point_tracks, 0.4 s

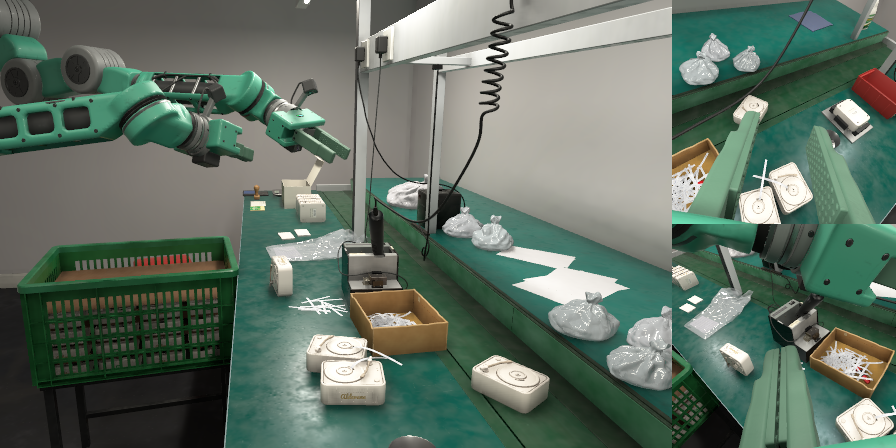R -160 -128 952, 53 16 83, 84 2 -54, 0. L 8 -125 925, 75 55 -36, -55 24 -80, 40. Base. Camera 515, 1 -97 -23
0: (203.7, 137.1, 0.852)
1: (247.0, 156.3, 0.957)
2: (254.9, 155.8, 0.946)
10: (292.6, 124.3, 0.968)
11: (330.4, 157.7, 0.902)
12: (347.9, 153.4, 0.949)
base: (0.000, 0.000, 0.000)

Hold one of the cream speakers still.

0: (201.0, 145.9, 0.860)
1: (238.5, 171.2, 0.968)
2: (247.0, 172.1, 0.957)
10: (288.6, 133.4, 0.972)
11: (321.3, 174.8, 0.912)
12: (338.9, 171.3, 0.961)
